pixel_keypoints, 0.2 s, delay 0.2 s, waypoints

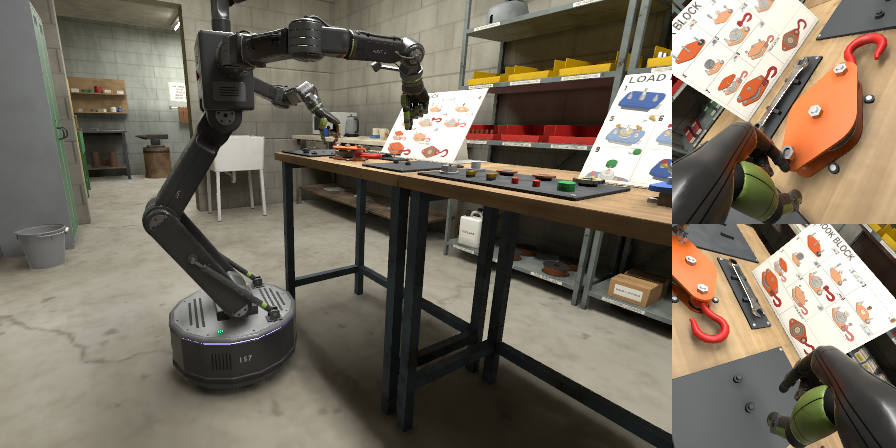R 230 -312 1164, -1 97 26, 41 -24 88, 14, tips 15 26 124, 15 68 125, 6 44 74, -10 40 66, -21 39 60. L -23 -346 1540, -2 96 26, -100 -1 -4, 14, tips 15 -24 125, 16 -62 124, 6 -44 74, -10 -40 66, -22 -39 60. Base. Camera 996, 1 -96 -26

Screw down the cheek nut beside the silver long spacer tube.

R573292499570352496573352503t500500500i500500500m500500500r500500499l500499499 L499331495494376496504376496i498488502m500500499r500500500l500500500 B500500500
